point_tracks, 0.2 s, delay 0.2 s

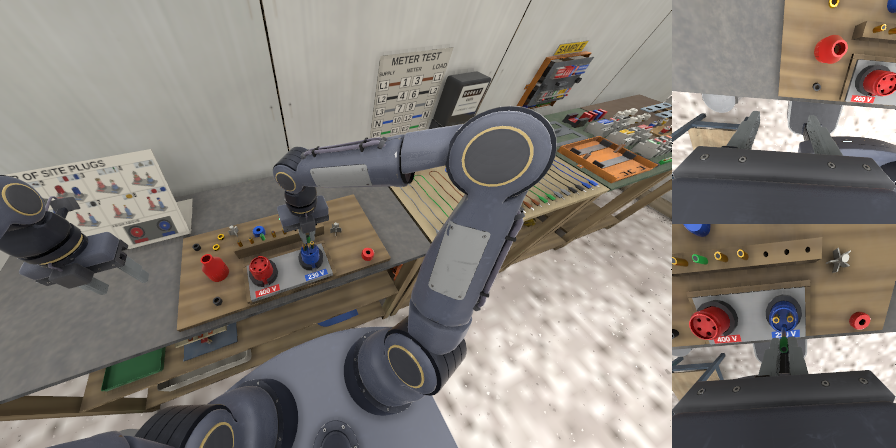R -76 35 606, 0 62 78, 94 -27 21, 11. L -433 117 453, 0 62 79, 94 -27 21, 63. Base. Camera 677, 0 -62 -78
0: (301.6, 205.7, 0.512)
1: (301.2, 237.5, 0.603)
2: (312.2, 234.3, 0.609)
10: (64.5, 249.6, 0.358)
11: (143.9, 274.3, 0.461)
12: (96.8, 287.6, 0.444)
base: (0.000, 0.000, 0.000)

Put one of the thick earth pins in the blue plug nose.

0: (302.4, 209.4, 0.518)
1: (303.8, 239.7, 0.610)
2: (310.9, 237.7, 0.615)
10: (64.5, 249.6, 0.358)
11: (143.9, 274.2, 0.462)
12: (96.8, 287.5, 0.444)
